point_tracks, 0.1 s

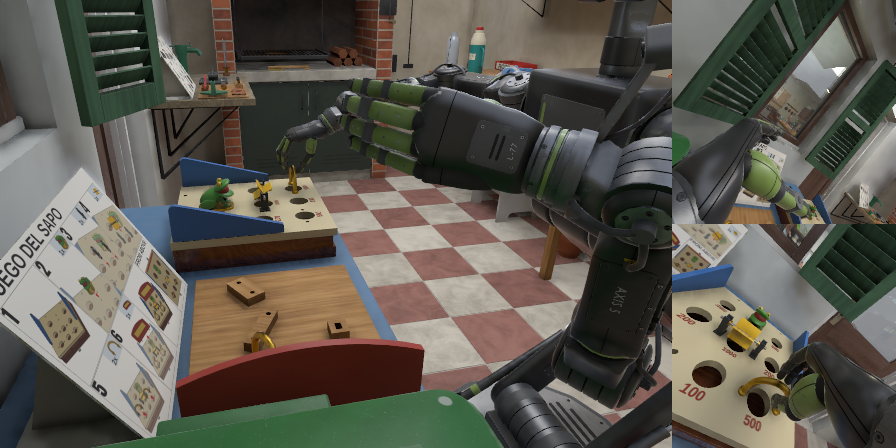R -117 -154 1272, -32 88 36, -93 -20 -32, 21, tips 15 28 125, 21 64 126, 4 64 126, -13 61 122, -28 63 110. L 71 -115 465, -39 -34 86, 88 12 45, 96, tips 15 12 123, 21 -106 124, 4 -106 125, -13 -107 122, -28 -104 102. Base. Camera 518, 1 -91 -41
0: (304.4, 123.4, 1.228)
1: (298.7, 167.8, 1.278)
2: (284.0, 164.1, 1.265)
3: (0.015, 0.028, 0.125)
4: (0.021, 0.064, 0.126)
5: (0.004, 0.064, 0.126)
6: (-0.013, 0.061, 0.122)
7: (-0.028, 0.063, 0.110)
10: (488.5, 126.0, 0.362)
11: (452.2, 119.7, 0.491)
12: (355.9, 91.9, 0.439)
13: (0.015, 0.012, 0.123)
14: (0.021, -0.106, 0.124)
15: (0.004, -0.106, 0.125)
16: (-0.013, -0.107, 0.122)
17: (-0.028, -0.104, 0.102)
base: (0.000, 0.000, 0.000)

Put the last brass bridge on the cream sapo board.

0: (304.4, 123.3, 1.228)
1: (299.5, 167.9, 1.279)
2: (283.1, 163.7, 1.264)
3: (0.015, 0.025, 0.125)
4: (0.021, 0.067, 0.126)
5: (0.004, 0.068, 0.126)
6: (-0.013, 0.069, 0.122)
7: (-0.028, 0.070, 0.109)
10: (488.4, 126.2, 0.362)
11: (452.1, 119.7, 0.491)
12: (355.9, 91.9, 0.439)
